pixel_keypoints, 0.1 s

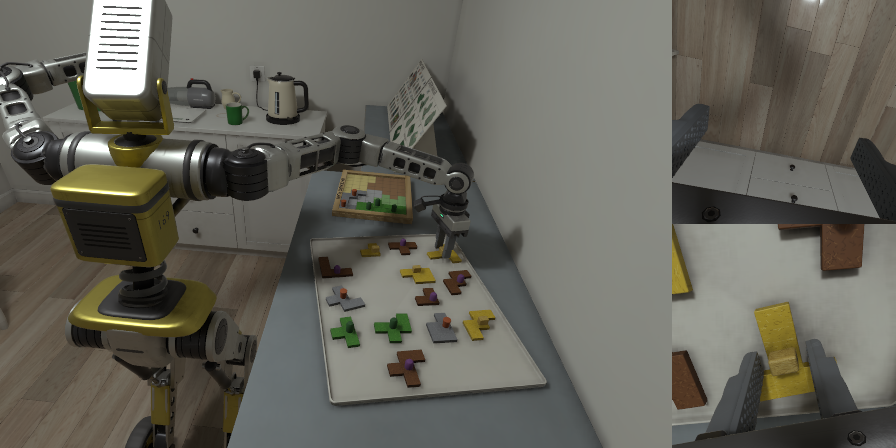R 286 66 1065, -4 84 54, -24 -53 81, 34. L -625 -305 1257, -4 84 54, -99 -9 5, 110. Base. Camera 644, 4 -84 -54

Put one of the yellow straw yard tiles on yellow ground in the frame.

R614478500607538513604532487 L293297500 B500500500
